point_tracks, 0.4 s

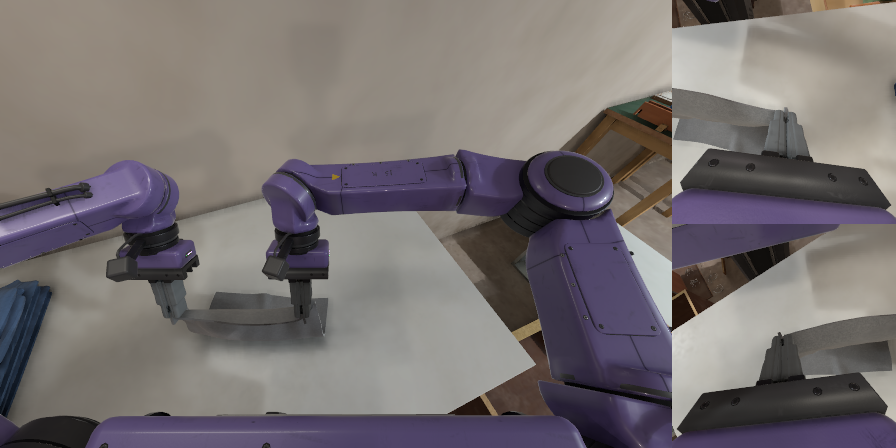R -59 147 442, 0 93 36, -100 0 0, 4. L -285 148 442, 0 93 37, -100 0 0, 5. Base. Head 0 52. Camera 1426, 0 -62 -78
0: (297.6, 245.2, 0.399)
1: (308.2, 306.2, 0.442)
2: (294.9, 306.2, 0.442)
10: (155.9, 245.7, 0.398)
11: (166.5, 306.6, 0.442)
12: (180.7, 306.6, 0.442)
base: (0.000, 0.000, 0.000)
head: (-0.001, 0.901)

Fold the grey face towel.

0: (299.3, 264.3, 0.413)
1: (307.9, 326.2, 0.445)
2: (296.3, 326.3, 0.445)
10: (162.0, 264.8, 0.412)
11: (167.1, 326.7, 0.445)
12: (182.3, 326.7, 0.445)
head: (0.000, 0.901)
